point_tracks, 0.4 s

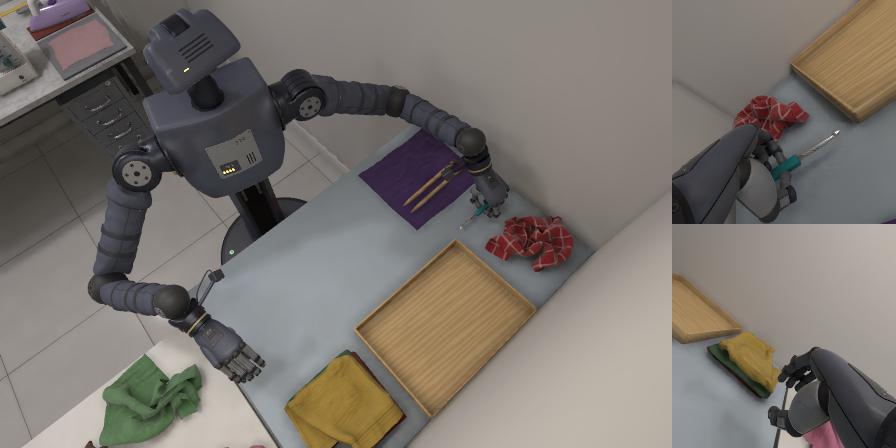R -187 307 892, 46 67 58, 64 20 -74, 35, tips 16 22 124, 21 72 125, 4 72 125, -12 72 121, -27 75 109. L 421 -38 1132, 10 50 86, -63 -64 44, 3, tips 18 -33 107, 18 -57 109, 7 -45 62, -10 -42 56, -22 -42 51. Base. Camera 1835, -8 -48 -88
0: (218.4, 332.2, 0.822)
1: (246.4, 353.6, 0.913)
2: (258.2, 364.7, 0.872)
3: (0.016, 0.022, 0.124)
4: (0.021, 0.072, 0.125)
5: (0.004, 0.072, 0.125)
6: (-0.012, 0.072, 0.121)
7: (-0.027, 0.075, 0.109)
10: (491.8, 185.4, 1.029)
11: (478.5, 207.2, 1.137)
12: (485.0, 212.3, 1.127)
13: (0.018, -0.033, 0.107)
14: (0.018, -0.057, 0.109)
15: (0.007, -0.045, 0.062)
16: (-0.010, -0.042, 0.056)
17: (-0.022, -0.042, 0.051)
base: (0.000, 0.000, 0.000)

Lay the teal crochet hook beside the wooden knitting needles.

0: (218.3, 332.2, 0.823)
1: (246.3, 353.5, 0.913)
2: (258.2, 364.7, 0.872)
3: (0.015, 0.022, 0.124)
7: (-0.028, 0.074, 0.110)
10: (472.9, 172.4, 1.049)
11: (462.1, 195.5, 1.157)
12: (467.5, 199.6, 1.148)
13: (0.018, -0.038, 0.104)
14: (0.020, -0.050, 0.106)
15: (0.007, -0.044, 0.063)
